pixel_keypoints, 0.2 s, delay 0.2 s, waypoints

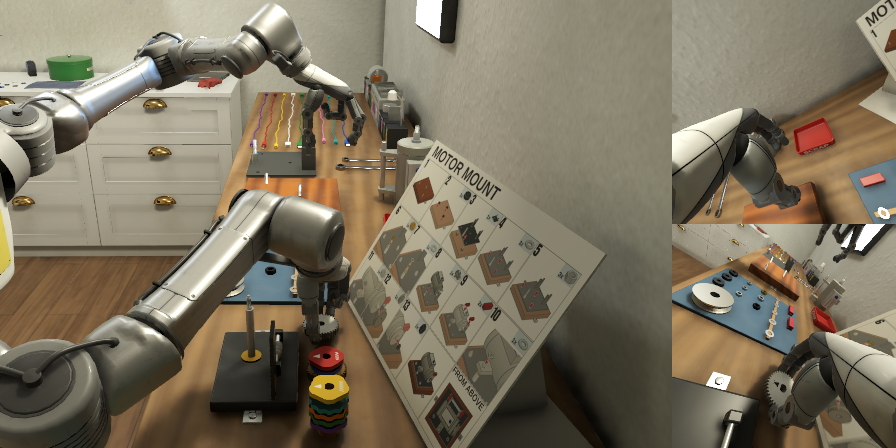R -26 149 953, -1 90 43, 23 -41 88, 50, tips 13 16 134, 25 82 135, 7 84 135, -11 44 71. L -8 -167 1209, 1 92 40, -98 9 -18, 63, tips 12 -11 134, 26 -90 135, 7 -91 135, -11 -43 71. Base. Camera 536, 2 -92 -40

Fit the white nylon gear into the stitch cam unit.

R482528494478648502487619487t500512499i500496500m500495499r500500497 L494278500472373500517369500t500500500i500500500m500499500r500500499 B500500500
